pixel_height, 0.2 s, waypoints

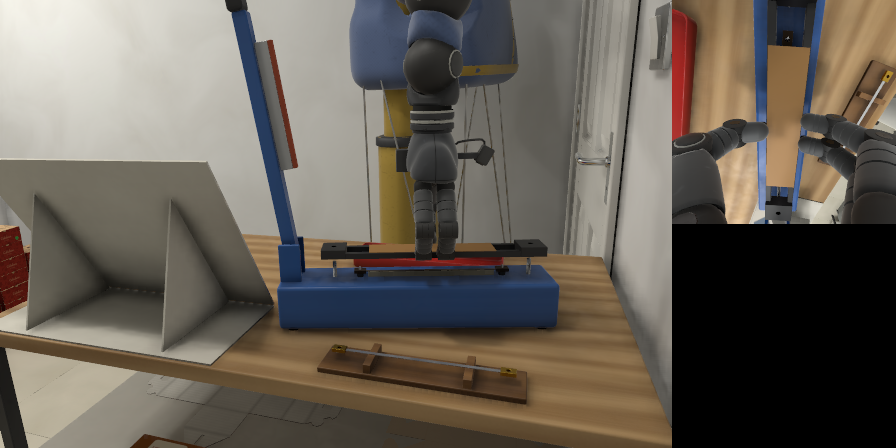R 129 250 724, 0 100 -1, -8 -1 -100, 36, tips 0 -30 158, 15 28 159, -15 28 159. Base. Camera 356, -1 27 96, 100 4 0

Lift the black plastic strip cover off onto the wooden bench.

R429248112500500500485t500511496i500491497m500491497 B500500500
